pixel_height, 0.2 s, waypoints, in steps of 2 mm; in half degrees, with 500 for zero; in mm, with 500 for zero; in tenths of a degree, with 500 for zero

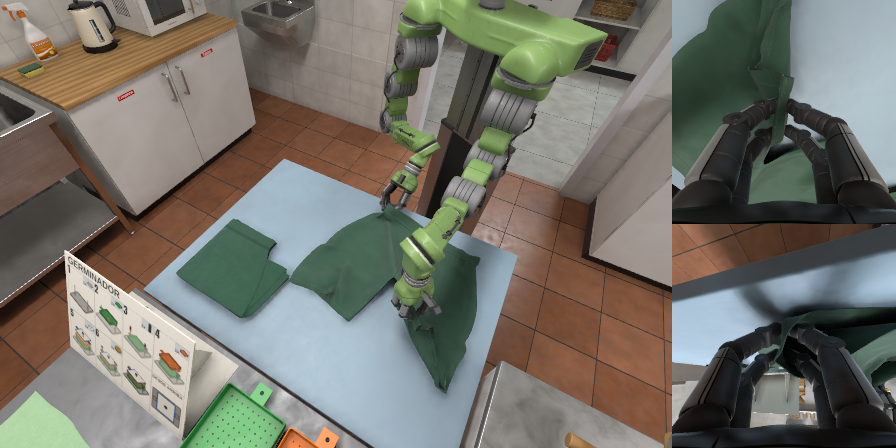R 197 912 826, -47 74 -48, 71 0 -70, 0, tips 18 -8 148, 18 6 148, -18 6 148, -18 -9 148. L 200 834 394, 6 100 -7, -91 2 -42, 0, tips 17 6 147, 18 -6 148, -18 -9 149, -18 7 148. Base. Camera 1764, 0 77 64, 100 -1 0

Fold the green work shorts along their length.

R387208426t501533478i500456466m500456466r500544468 L403312461501513494500t501470481i500542469m500544468r500457469
